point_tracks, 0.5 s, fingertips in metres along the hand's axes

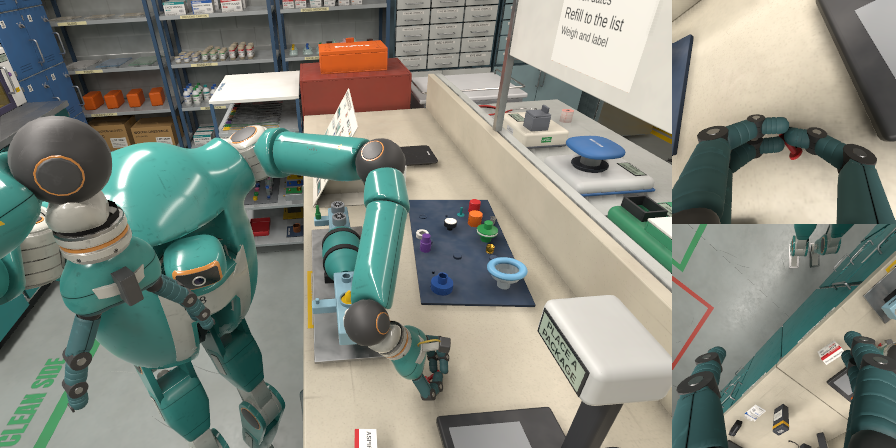R -216 144 475, 4 84 54, 66 -43 62, 126, tips 0 -75 146, 12 74 147, -12 74 147. L 198 282 791, 64 54 55, -18 80 -57, 0, tips 0 9 129, 12 -4 129, -12 -6 130. Base. Camera 694, -5 -84 -54
0: (108.3, 267.4, 0.410)
1: (77.0, 394.5, 0.430)
2: (199.1, 313.6, 0.520)
3 thumb: (0.000, -0.075, 0.146)
4 index: (0.012, 0.074, 0.147)
5 middle: (-0.012, 0.074, 0.147)
10: (405.4, 348.7, 0.725)
11: (440.0, 377.9, 0.786)
12: (440.4, 367.2, 0.797)
13 thumb: (0.000, 0.009, 0.129)
14 index: (0.012, -0.004, 0.129)
15 middle: (-0.012, -0.006, 0.130)
base: (0.000, 0.000, 0.000)

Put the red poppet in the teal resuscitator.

0: (108.4, 267.6, 0.410)
1: (77.2, 394.7, 0.430)
2: (199.2, 313.8, 0.520)
10: (387.6, 360.8, 0.731)
11: (437.6, 376.4, 0.782)
12: (436.8, 365.3, 0.792)
13 thumb: (0.000, 0.008, 0.128)
15 middle: (-0.012, -0.005, 0.129)
